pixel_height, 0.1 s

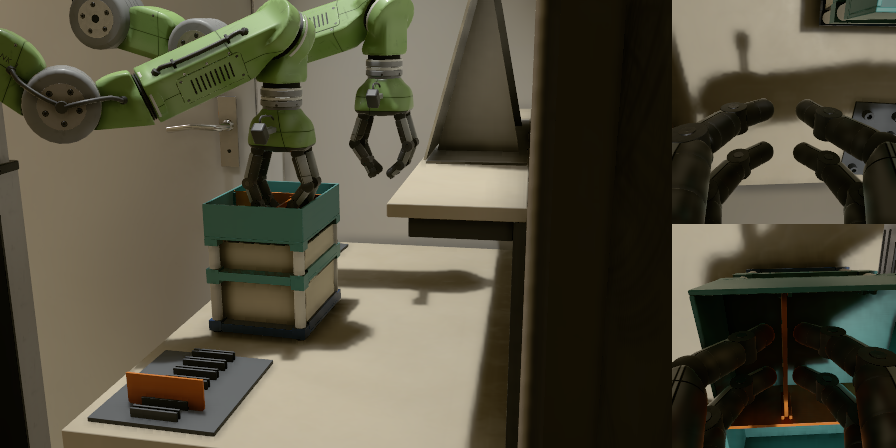R -85 265 1128, -3 100 1, -96 -3 29, 13, tips 18 -14 147, 18 15 147, -18 14 147, -18 -14 146. L 76 237 1297, 0 100 0, -95 0 30, 15, tips 19 16 146, 18 -15 146, -18 -16 146, -18 16 146. Base. Camera 447, -1 25 97, 100 2 0

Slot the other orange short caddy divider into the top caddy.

R280199197500500500500t500501500i500500500m500500500r500500500 L384167209500500500501t500501500i500500500m500500500r500500500 B500500500
